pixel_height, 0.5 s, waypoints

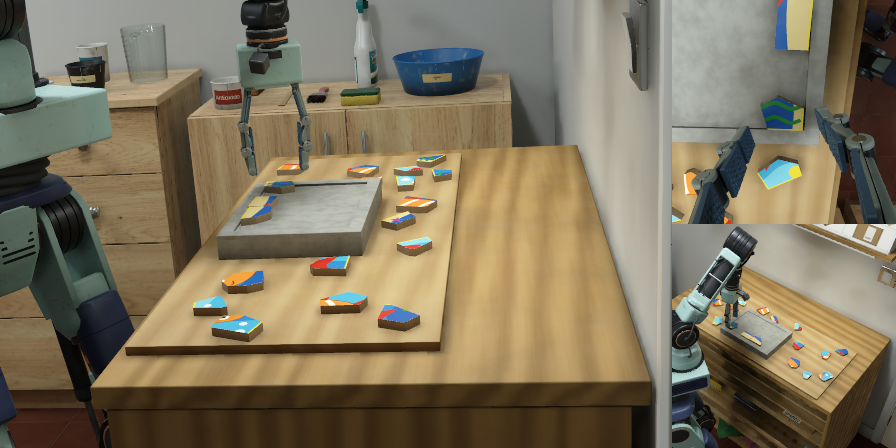R -122 397 1700, -1 100 1, -99 0 -16, 69. Base. Camera 491, -2 29 96, 100 7 0

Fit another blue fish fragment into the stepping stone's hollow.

R287150087500478500506
